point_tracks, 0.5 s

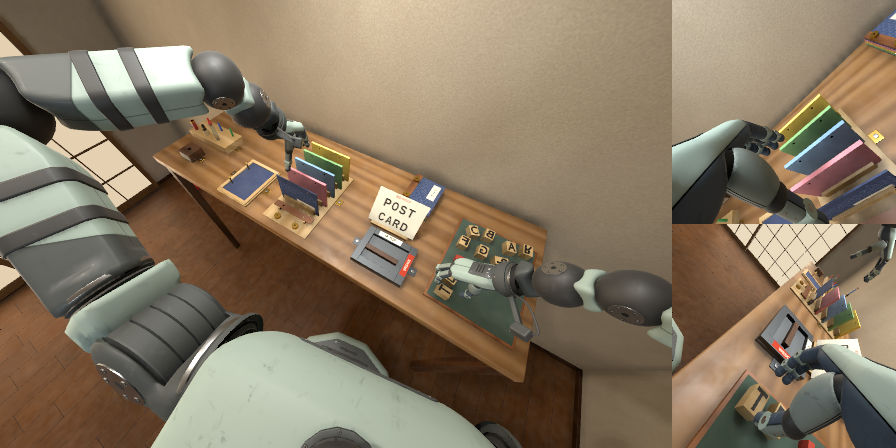R 272 147 528, -1 55 84, -77 -53 35, 43, tips 12 11 105, 20 67 105, 6 67 106, -9 34 55. L -100 -177 574, 0 54 84, -37 78 -50, 81, tips 13 10 103, 18 -89 104, 3 -89 105, -11 -90 102. Base. Camera 592, 0 -54 -84
0: (477.6, 265.5, 0.428)
1: (463.2, 293.9, 0.518)
2: (437.8, 277.0, 0.539)
3: (0.012, 0.011, 0.105)
4: (0.020, 0.067, 0.105)
5: (0.006, 0.067, 0.106)
6: (-0.009, 0.034, 0.055)
10: (287.9, 108.6, 0.474)
11: (286.8, 166.9, 0.549)
12: (304.8, 142.4, 0.600)
13: (0.013, 0.010, 0.103)
14: (0.018, -0.089, 0.104)
15: (0.003, -0.089, 0.105)
16: (-0.011, -0.090, 0.102)
base: (0.000, 0.000, 0.000)

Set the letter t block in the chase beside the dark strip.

0: (473.4, 267.1, 0.443)
1: (460.3, 294.5, 0.532)
2: (435.5, 277.9, 0.554)
4: (0.020, 0.068, 0.106)
6: (-0.008, 0.033, 0.055)
10: (287.9, 108.6, 0.473)
11: (286.8, 167.0, 0.549)
12: (304.9, 142.4, 0.599)
